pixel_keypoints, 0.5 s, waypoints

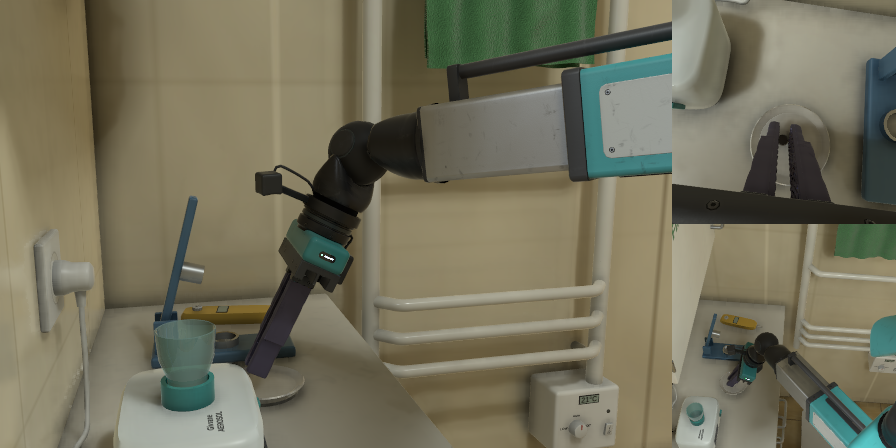R -89 160 764, -44 90 6, -22 -17 96, 12. Camera 331, 0 -99 -17

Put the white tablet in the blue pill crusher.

R438505594398635597396626588
